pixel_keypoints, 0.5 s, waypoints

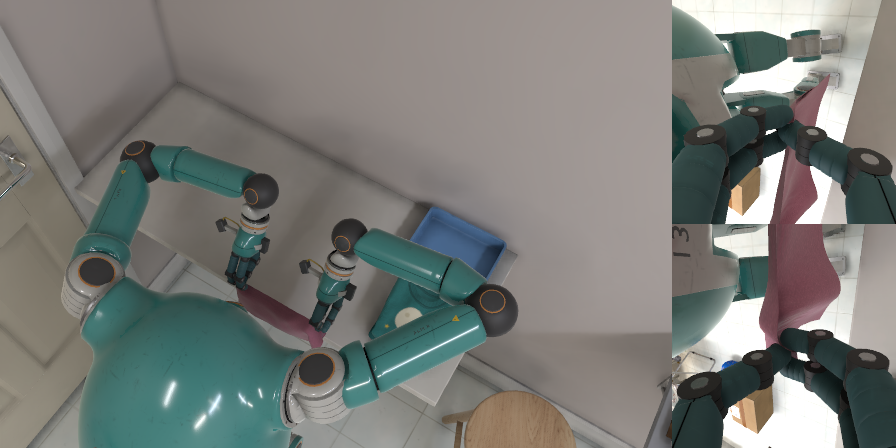R -34 214 1446, -26 81 53, 45 -38 81, 0, tips 0 -4 142, 12 6 145, -12 3 143. L -207 126 1498, -24 82 52, 44 -39 81, 0, tips 0 5 142, 12 -2 144, -12 -4 145. Base. Camera 2280, 1 -51 -86

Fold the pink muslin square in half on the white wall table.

R498592507480659507485652507t500523484i500479489m500484491 L416523508408586507403592507t500476484i500516490m500522487
